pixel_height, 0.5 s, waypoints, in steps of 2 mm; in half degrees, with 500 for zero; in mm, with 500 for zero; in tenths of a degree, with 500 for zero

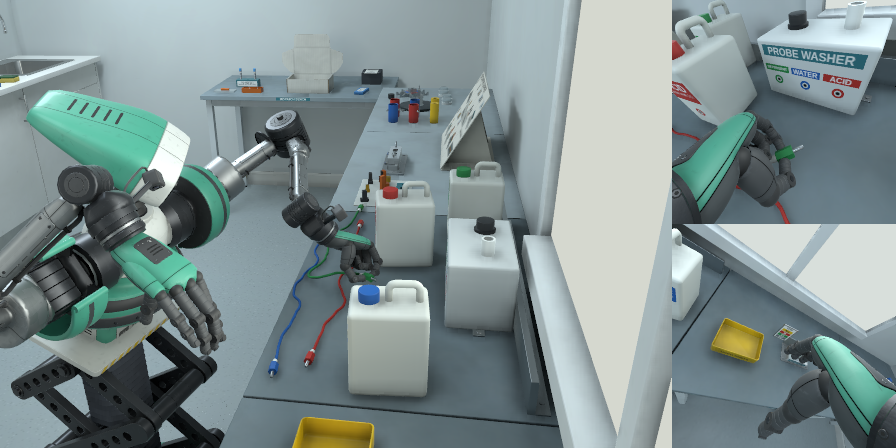R -220 470 713, 0 100 0, 91 0 -42, 96, tips 15 -12 123, 21 106 124, 4 106 125, -13 107 122, -28 104 102. L 53 688 1204, 27 90 -35, -75 -3 -66, 2, tips 18 -34 105, 18 -58 107, 6 -45 62, -10 -43 56, -22 -41 51. Base. Camera 1600, -1 41 91, 100 2 0

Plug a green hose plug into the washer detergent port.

L409265448504435500498t503478486i506523484m500501501r500500500l500500500 B500500500
